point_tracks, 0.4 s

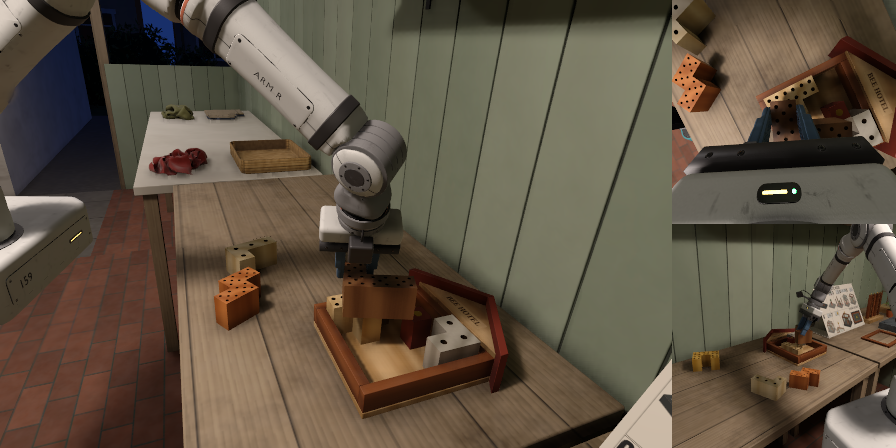R 30 72 633, -4 66 75, 100 4 1, 34. Camera 459, 4 -92 -40
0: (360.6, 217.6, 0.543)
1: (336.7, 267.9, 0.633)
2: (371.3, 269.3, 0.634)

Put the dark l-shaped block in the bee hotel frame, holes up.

0: (390.7, 245.9, 0.481)
1: (352.8, 301.3, 0.561)
2: (382.0, 296.8, 0.575)
